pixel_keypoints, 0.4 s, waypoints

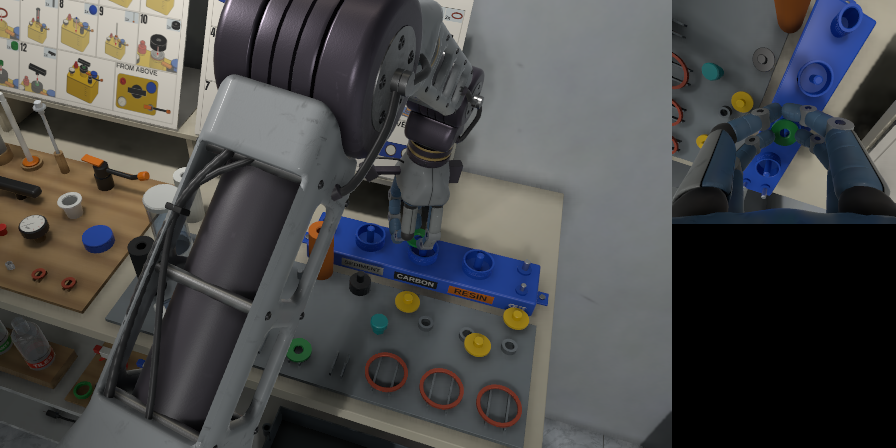R 110 12 899, -9 71 70, -14 -71 70, 0, tips 18 -8 143, 18 5 142, -18 21 146, -18 -19 146. Camera 748, 2 -70 -72

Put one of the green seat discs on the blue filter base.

R592421516578516515575503515t500502499i500497499m500484494r500516494
